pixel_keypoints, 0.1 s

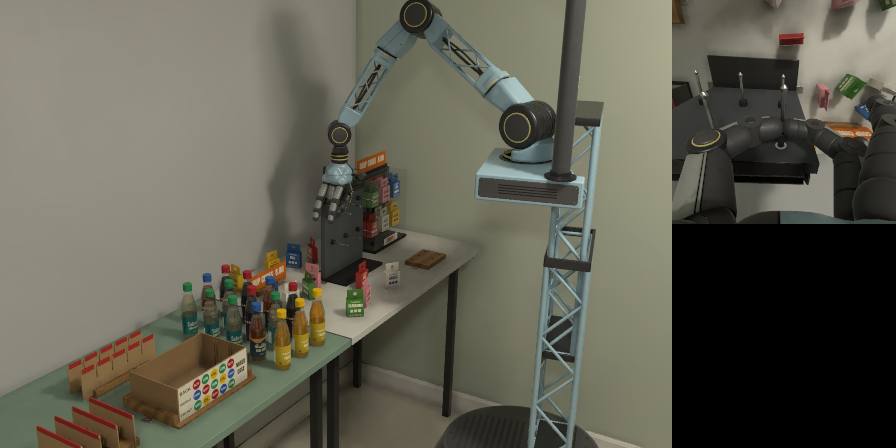R 13 -47 2807, 1 95 31, -54 26 -80, 0, tips 0 -13 158, 30 104 171, 0 8 160, -30 105 171. Base. Camera 1901, 0 -95 -31

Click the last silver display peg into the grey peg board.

R503429500504477502500480499t500510494i500498501m500483489r500496502 B500500500
